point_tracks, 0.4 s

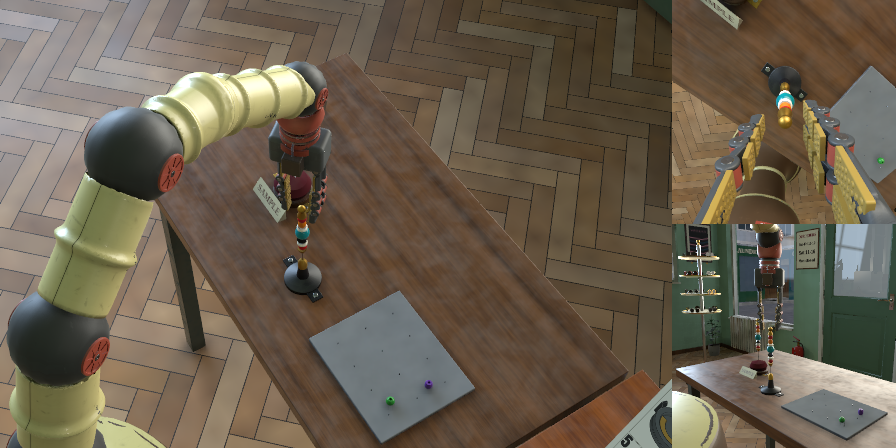R -60 -36 1717, -2 59 80, 95 26 -16, 40. Camera 1602, 2 -59 -81
0: (299.2, 156.4, 1.621)
1: (283.4, 197.3, 1.722)
2: (316.4, 206.1, 1.712)

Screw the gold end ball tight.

0: (298.9, 128.6, 1.566)
1: (282.6, 172.5, 1.667)
2: (316.6, 181.4, 1.658)
